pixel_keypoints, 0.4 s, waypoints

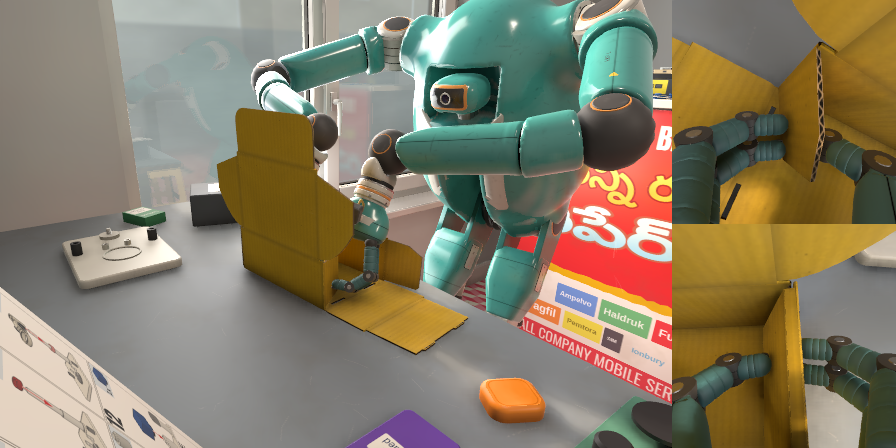R -132 37 835, -43 90 -11, -70 -25 67, 18, tips 0 -18 128, 12 17 129, -12 17 129. L -4 101 714, -39 92 -5, -88 -36 30, 0, tips 0 12 129, 12 -5 130, -12 -6 130. Base. Camera 344, 0 -95 -32

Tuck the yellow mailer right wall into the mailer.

R454438502429527510423522496t500514494i500486495m500486495 L526491500489591501503600499t500486489i500507497m500512492 B500500500
